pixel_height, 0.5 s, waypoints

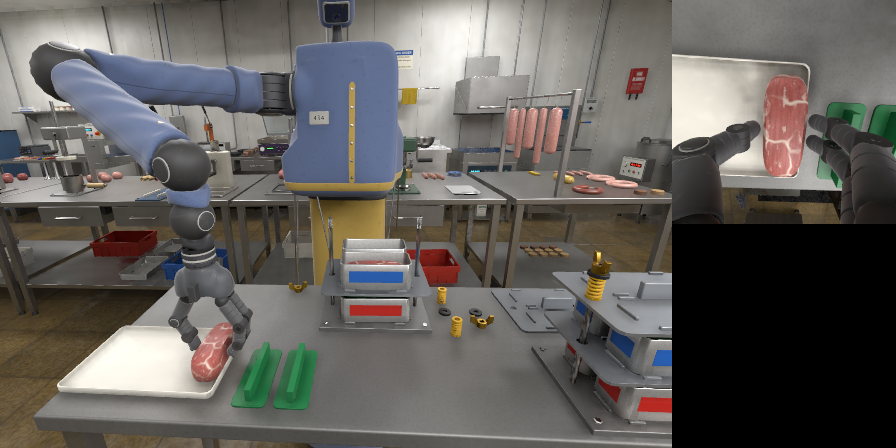R -258 437 578, 1 100 0, 100 -1 -8, 62, tips 0 -43 177, 15 41 178, -15 42 178. Base. Camera 485, -1 31 95, 100 2 0

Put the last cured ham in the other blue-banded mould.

R214340048501499500473t500528493i500478496m500478496 B500500500
